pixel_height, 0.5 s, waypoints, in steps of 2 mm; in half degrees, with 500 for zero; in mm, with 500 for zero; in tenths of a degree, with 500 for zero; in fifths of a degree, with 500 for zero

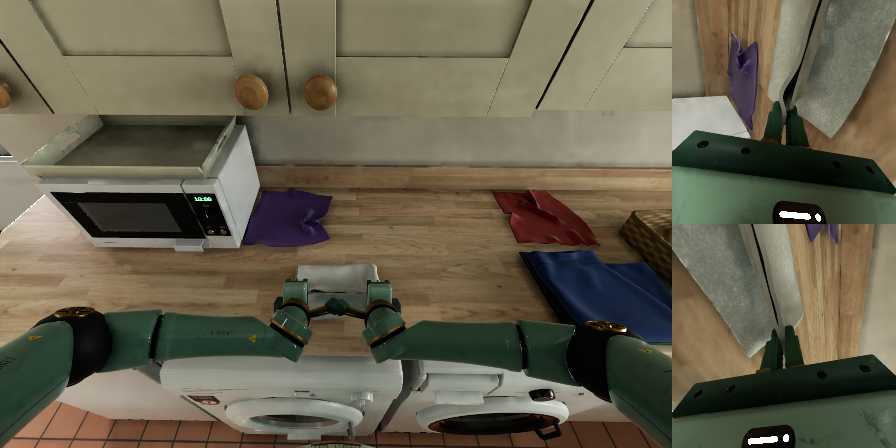R 91 612 362, 0 61 79, 0 -79 61, 6. L -85 612 367, 1 60 80, 0 80 -60, 7. Base. Head 0 46. Camera 1583, 0 72 70, 100 0 0

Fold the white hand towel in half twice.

R371300473498500500499 L301298472499500500499 B500500500
